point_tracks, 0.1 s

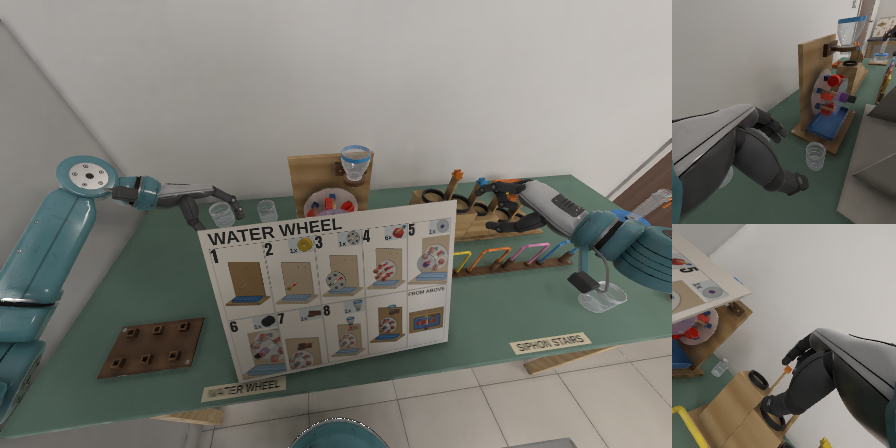R 313 -32 464, -38 6 92, -37 -92 -9, 38, tips 15 10 124, 15 83 125, 7 44 74. L -247 3 505, 50 74 44, -42 65 -63, 66, tips 15 -6 124, 21 -87 125, 4 -87 125. Base. Head -6 46. Camera 1293, 0 -69 -72
0: (561.9, 198.1, 0.353)
1: (490.2, 220.4, 0.467)
2: (481.5, 194.4, 0.461)
3: (0.015, 0.010, 0.124)
4: (0.015, 0.083, 0.125)
5: (0.007, 0.044, 0.074)
10: (182.7, 180.4, 0.452)
11: (210.7, 237.7, 0.478)
12: (238.5, 212.6, 0.532)
13: (0.015, -0.006, 0.124)
14: (0.021, -0.087, 0.125)
15: (0.004, -0.087, 0.125)
base: (0.000, 0.000, 0.000)
head: (-0.104, 0.803)

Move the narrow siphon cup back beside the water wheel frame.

0: (562.1, 197.9, 0.353)
1: (490.3, 220.3, 0.467)
2: (481.6, 194.3, 0.461)
4: (0.015, 0.082, 0.125)
10: (164.1, 175.2, 0.432)
11: (194.2, 235.5, 0.457)
12: (225.1, 209.6, 0.511)
15: (0.004, -0.088, 0.125)
